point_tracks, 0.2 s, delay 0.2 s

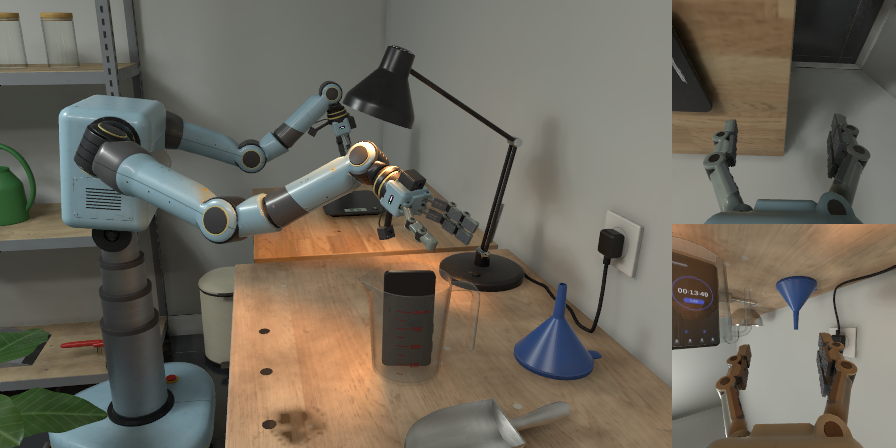R 191 25 938, 58 60 -55, 77 -18 62, 81. L 49 -204 1856, 29 89 35, -14 -32 94, 104. Camera 1361, 0 -95 -33
0: (404.1, 196.0, 1.004)
1: (430.9, 244.3, 0.907)
2: (470.5, 232.3, 0.969)
10: (339.6, 125.1, 1.814)
11: (347.1, 156.1, 1.914)
12: (353.5, 164.5, 1.798)

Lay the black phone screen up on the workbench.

0: (400.0, 195.5, 0.962)
1: (408.4, 240.3, 0.853)
2: (464.7, 230.1, 0.891)
10: (339.6, 125.0, 1.814)
11: (347.0, 156.0, 1.914)
12: (353.5, 164.5, 1.798)
